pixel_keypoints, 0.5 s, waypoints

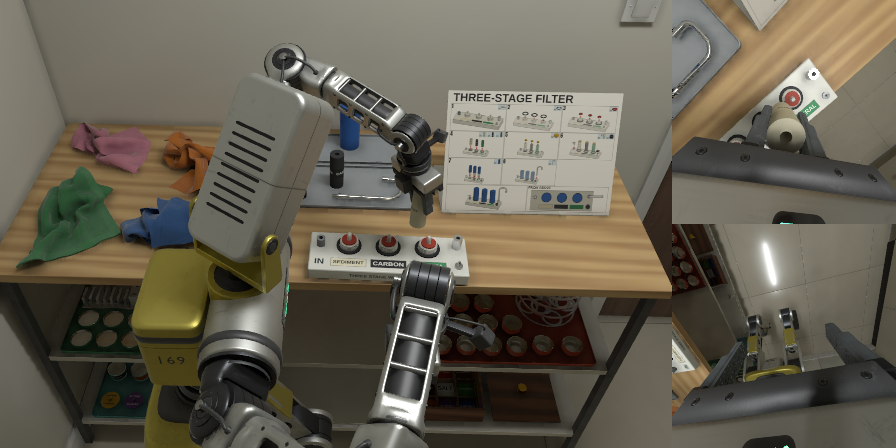R 113 231 955, -1 72 69, -1 69 -72, 110. L 185 -45 1381, 20 61 77, 54 58 -61, 34. Base. Camera 1938, 1 -72 -69

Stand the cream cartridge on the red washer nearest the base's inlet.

R582656500 L578411500590476502578459498 B377500500
